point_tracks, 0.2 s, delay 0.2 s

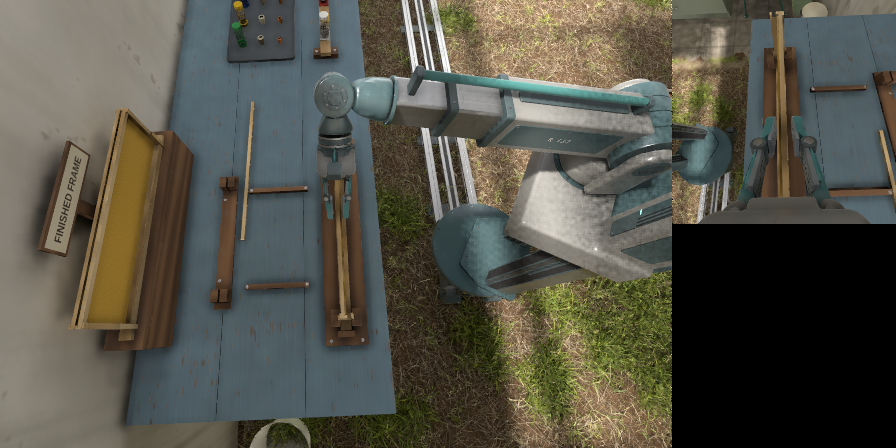R 4 -30 665, 4 87 49, -100 4 0, 19. Base. Camera 792, -2 -32 -95
0: (334.7, 153.5, 0.605)
1: (346.0, 208.6, 0.665)
2: (327.5, 209.4, 0.665)
base: (0.000, 0.000, 0.000)

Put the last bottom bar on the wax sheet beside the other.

0: (329.2, 140.5, 0.590)
1: (343.5, 197.9, 0.650)
2: (320.2, 198.9, 0.650)
